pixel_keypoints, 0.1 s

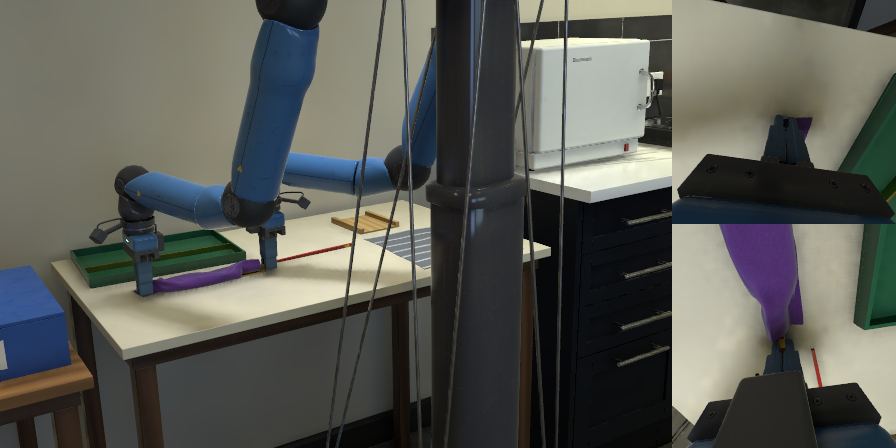R -151 88 1811, 3 96 26, -47 -22 86, 6. L -399 134 1675, 3 97 26, -48 -21 85, 6. Base. Camera 568, -4 -96 -26

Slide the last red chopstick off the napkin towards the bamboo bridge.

R435479503440557505436553502 L304512500308593498311596502 B500500500
